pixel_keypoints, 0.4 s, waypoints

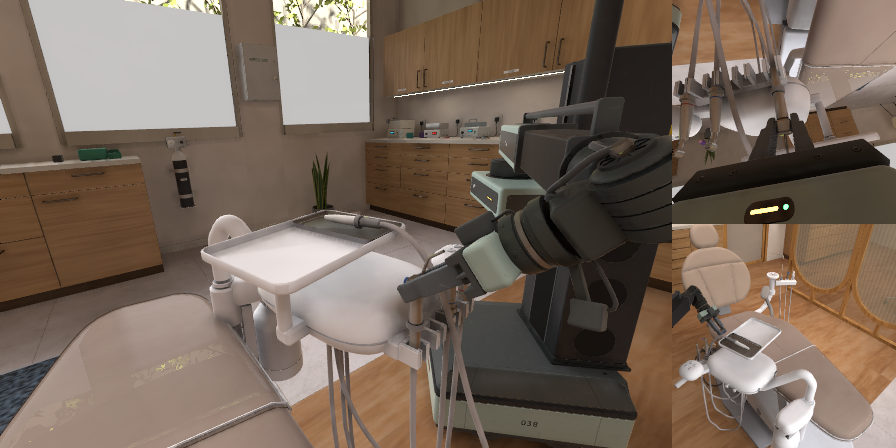R 109 86 427, -54 44 72, -70 24 -68, 23. Camera 1016, -4 -96 -29

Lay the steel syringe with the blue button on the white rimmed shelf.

R669391401585474405576479439
